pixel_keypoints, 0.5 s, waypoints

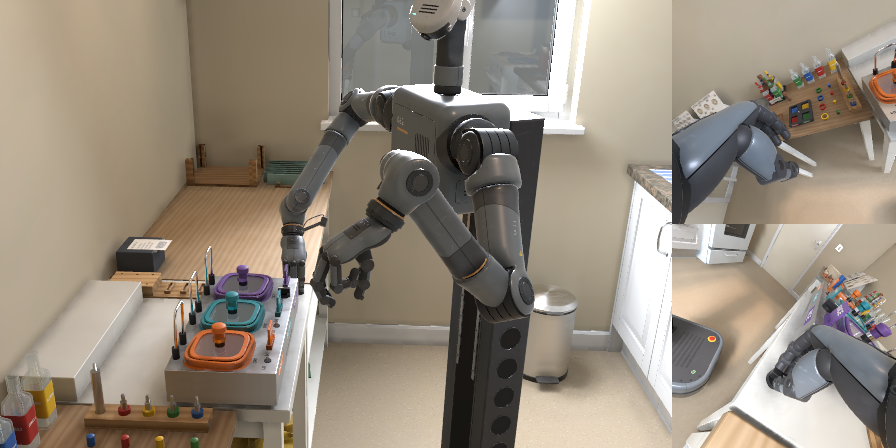R -105 169 1983, -1 95 32, 1 32 -95, 7, tips 17 34 123, 24 58 125, 6 57 124, -13 40 66. L 13 113 1159, -1 93 37, 94 -12 32, 36, tips 17 -20 124, 26 -73 124, 6 -73 124, -13 -40 67. Base. Camera 1767, 1 -93 -36

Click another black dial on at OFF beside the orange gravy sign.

R461515494462574493462577497t507542476i498477489m500480488r500500494 L508500500523598501490605499t500500500i500500500m500499500r500500500 B500500500
